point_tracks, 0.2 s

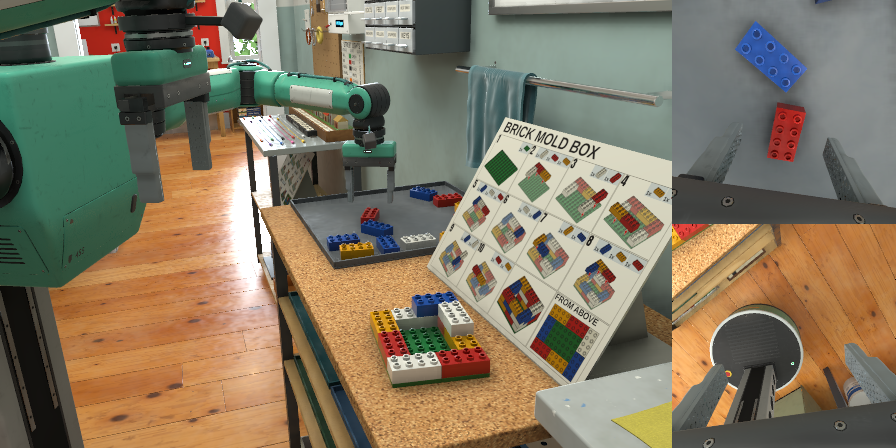R -160 -52 603, 5 94 33, -18 34 -92, 110. L 76 -61 1316, 4 94 33, -98 -4 22, 76. Base. Camera 451, -5 -94 -33
0: (160.3, 48.7, 0.563)
1: (202.0, 156.8, 0.663)
2: (147.3, 190.0, 0.543)
10: (368.4, 141.9, 1.277)
11: (348.2, 195.0, 1.327)
12: (391.3, 196.1, 1.306)
base: (0.000, 0.000, 0.000)

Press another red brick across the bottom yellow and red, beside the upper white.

0: (160.5, 48.8, 0.563)
1: (202.0, 156.8, 0.663)
2: (147.3, 190.2, 0.543)
10: (367.3, 143.7, 1.290)
11: (347.3, 196.1, 1.341)
12: (389.8, 197.4, 1.319)
